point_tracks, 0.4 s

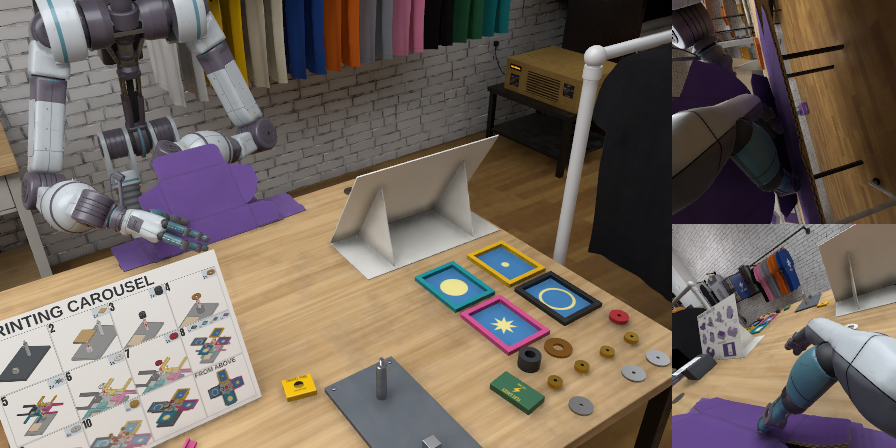R -371 22 1598, 77 20 61, 54 30 -78, 119, tips 27 -17 151, 30 130 153, 6 130 154. L -359 -22 1774, 88 47 -3, 29 -49 82, 84, tips 21 -6 153, 25 -110 154, 6 -111 154. Base. Camera 907, -4 -85 -52
0: (146.8, 222.2, 1.525)
1: (181.7, 223.3, 1.652)
2: (201.2, 240.1, 1.544)
3: (0.027, -0.017, 0.151)
4: (0.030, 0.130, 0.153)
5: (0.006, 0.130, 0.154)
10: (173.1, 195.7, 1.777)
11: (217.8, 206.8, 1.816)
12: (201.4, 224.3, 1.731)
13: (0.021, -0.006, 0.153)
14: (0.025, -0.110, 0.154)
15: (0.006, -0.111, 0.154)
base: (0.000, 0.000, 0.000)

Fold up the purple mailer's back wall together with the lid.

0: (147.7, 222.1, 1.528)
1: (181.6, 225.1, 1.657)
2: (202.1, 239.4, 1.547)
3: (0.014, -0.014, 0.151)
4: (0.030, 0.130, 0.154)
5: (0.006, 0.130, 0.155)
10: (174.1, 197.8, 1.777)
11: (218.9, 208.1, 1.818)
12: (203.0, 226.6, 1.734)
13: (0.021, -0.007, 0.153)
14: (0.030, -0.110, 0.154)
